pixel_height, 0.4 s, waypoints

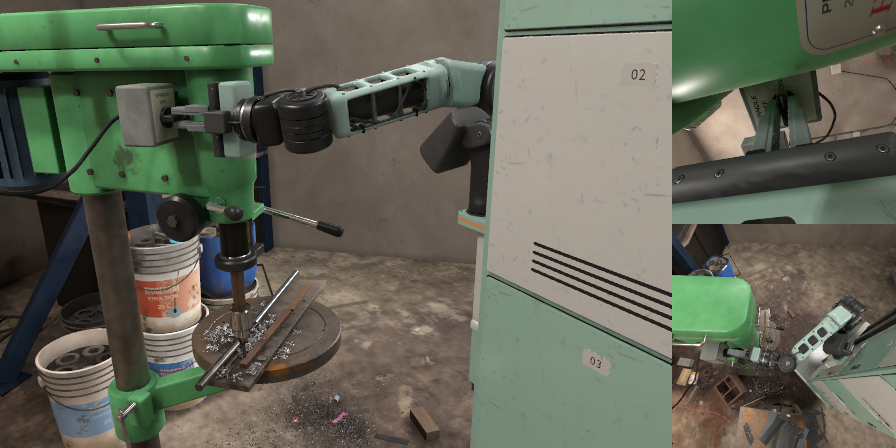R -250 101 865, -91 0 41, 0 100 0, 11. Camera 627, -1 31 95, 100 2 0

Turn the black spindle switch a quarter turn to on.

R179115529498499501490
